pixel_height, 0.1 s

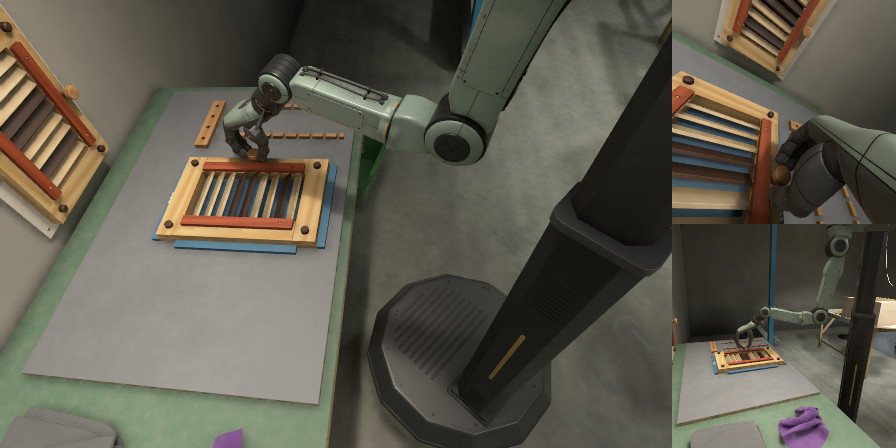R -267 671 709, -2 100 2, -87 -3 50, 33, tips 20 30 148, 31 82 150, 8 82 150, -13 49 80. Base. Camera 746, -8 81 58, 100 10 0

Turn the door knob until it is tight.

R252151074500474501499t499500500i500499500m500500500r500500500 B500500500
